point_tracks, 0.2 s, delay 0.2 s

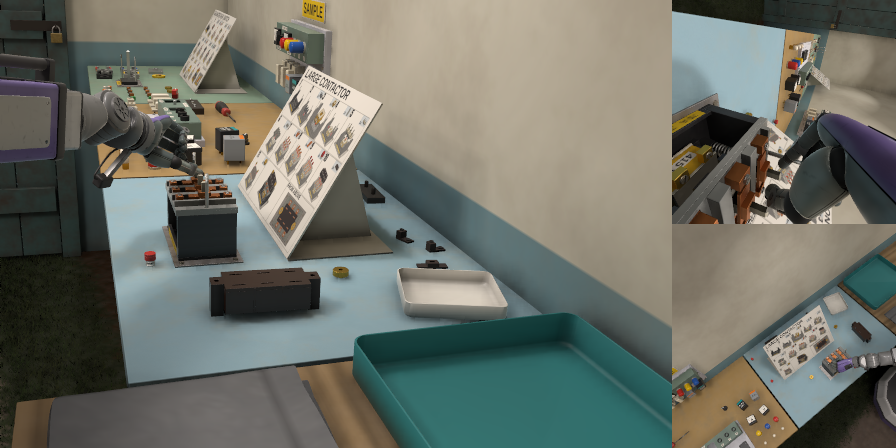R -247 -96 1283, 75 42 52, -41 -34 85, 7, tips 15 29 122, 15 66 123, 6 36 87, -9 32 78, -18 32 70. Base. Camera 479, 5 -94 -34
0: (130.5, 134.3, 1.221)
1: (194.2, 169.6, 1.272)
2: (190.4, 165.3, 1.295)
3: (0.015, 0.029, 0.122)
4: (0.015, 0.066, 0.123)
5: (0.006, 0.036, 0.087)
6: (-0.009, 0.032, 0.078)
7: (-0.018, 0.032, 0.070)
base: (0.000, 0.000, 0.000)

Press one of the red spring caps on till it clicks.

0: (129.8, 104.2, 1.204)
1: (194.4, 141.1, 1.255)
2: (190.5, 137.3, 1.278)
3: (0.015, 0.030, 0.122)
4: (0.015, 0.067, 0.123)
6: (-0.009, 0.032, 0.077)
7: (-0.018, 0.032, 0.071)
